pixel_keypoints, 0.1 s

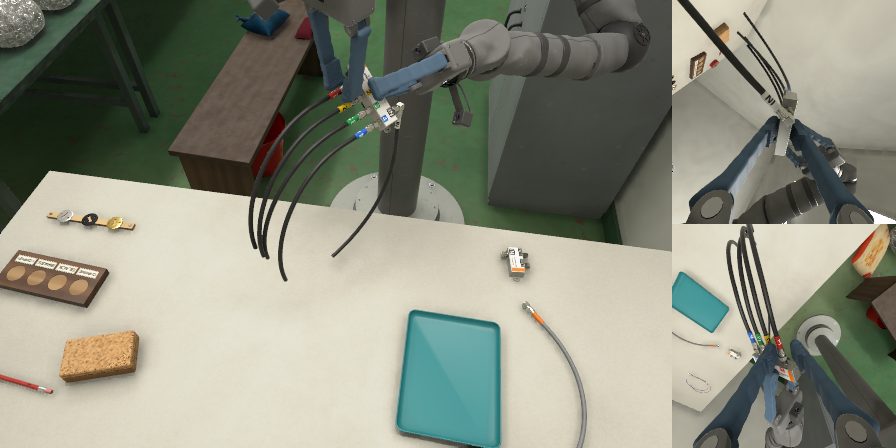R 9 -197 690, 8 58 81, -65 -59 48, 21. L 55 -193 715, -78 41 -47, 44 -16 -88, 16. Camera 753, -4 -62 -78

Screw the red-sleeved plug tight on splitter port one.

R499173501516303500495281503 L589272506537299515530303494
